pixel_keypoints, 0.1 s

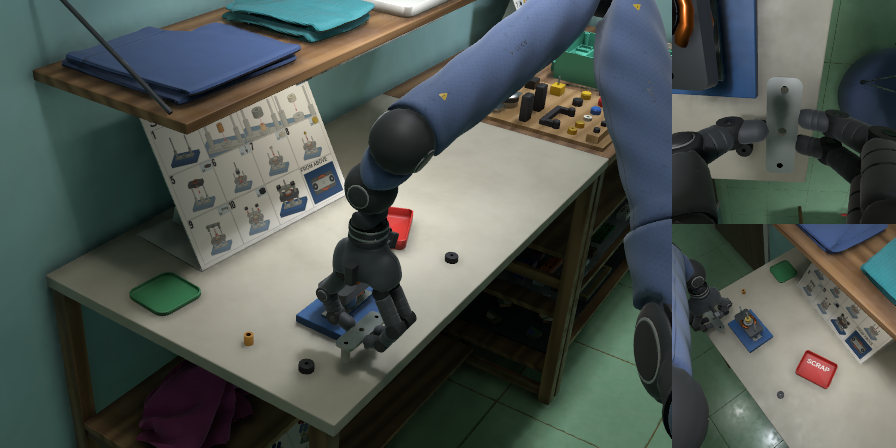R 42 175 1386, -3 86 50, 82 31 -49, 27, tips 0 -27 158, 15 22 160, -15 22 160. Base. Camera 904, 3 -86 -50

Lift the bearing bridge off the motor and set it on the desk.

R529589508516677505534689510t500508497i500493497m500493497 B500500500
